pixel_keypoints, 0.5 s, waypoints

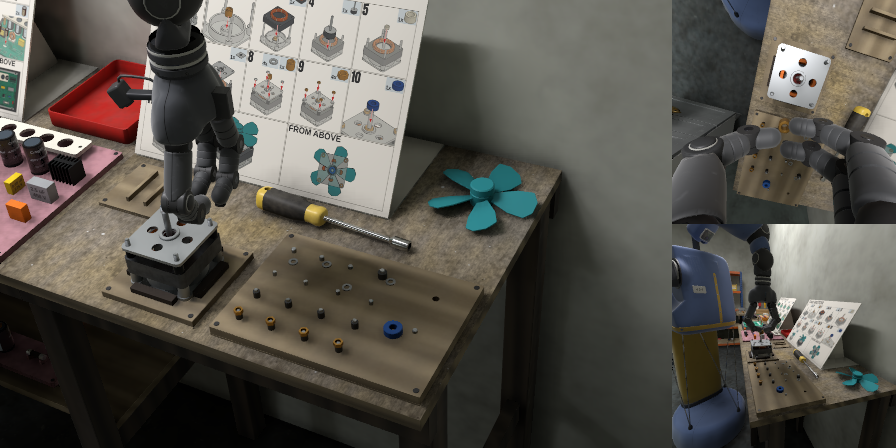R -147 -23 1087, 7 79 61, 27 -60 75, 3, tips 0 -15 159, 15 15 161, -15 6 159. Camera 766, -7 -78 -62

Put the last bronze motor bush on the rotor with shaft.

R322317524337457524343443521t500502499i500496498m500500500
